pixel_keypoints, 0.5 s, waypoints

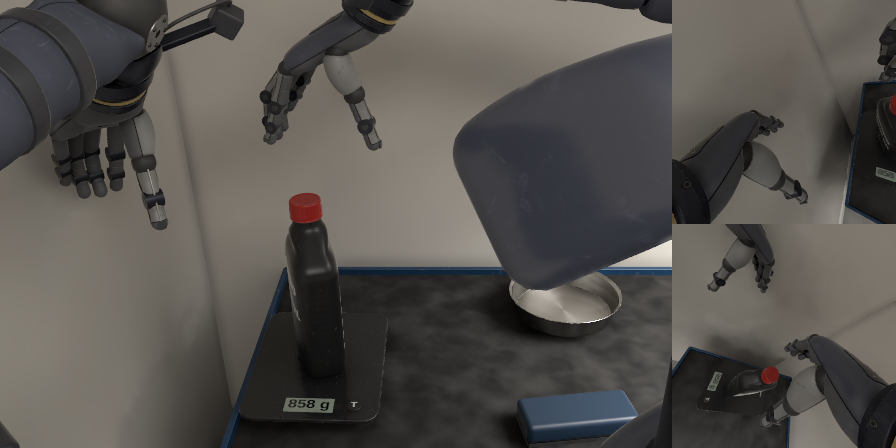R -16 -96 766, 7 88 46, -93 -11 36, 96, tips 15 -13 123, 21 106 124, 4 107 125, -12 107 121, -28 103 103. L -201 -25 696, 7 88 46, 62 32 -72, 96, tips 15 12 123, 21 -106 124, 4 -106 125, -13 -107 122, -28 -104 102. Camera 1560, -7 -88 -46

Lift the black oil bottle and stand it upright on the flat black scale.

done
